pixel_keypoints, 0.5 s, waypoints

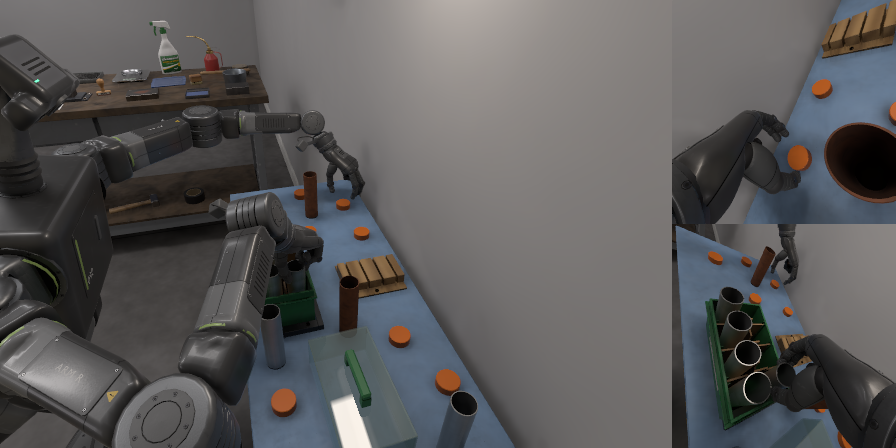R -82 93 785, 0 82 58, 50 -50 71, 31, tips 15 25 124, 24 71 125, 6 71 125, -10 40 63, -21 40 57. L 22 -99 1195, 1 82 57, -91 -23 35, 57, tips 15 -11 124, 24 -82 125, 6 -83 125, -10 -40 66, -21 -39 60. Base. Camera 659, 0 -82 -57

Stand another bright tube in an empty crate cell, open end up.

R456493497454574504464559491t502518495i498491498m500490497r500501495l500501496 L506396500494445501519454499t500500500i500500500m500500500r500500500l500500499 B500500500
